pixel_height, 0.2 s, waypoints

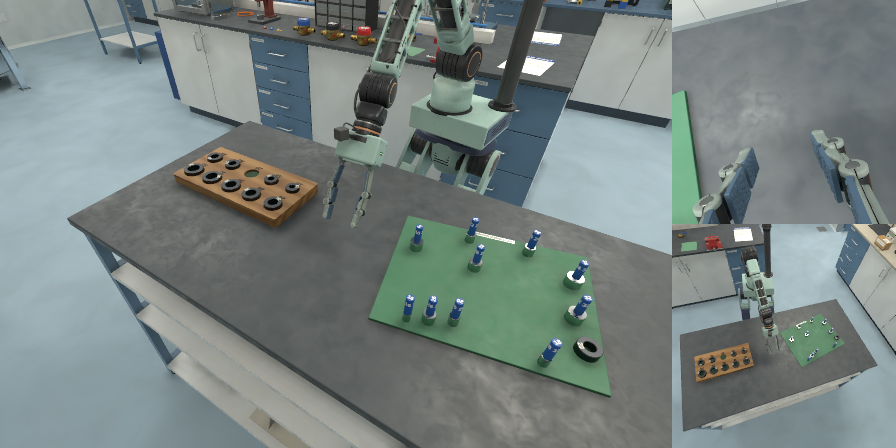R 11 526 645, -28 82 -50, -88 -1 48, 56. Base. Camera 617, 0 65 76, 100 1 0

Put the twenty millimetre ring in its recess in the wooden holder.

R361221090500495500500
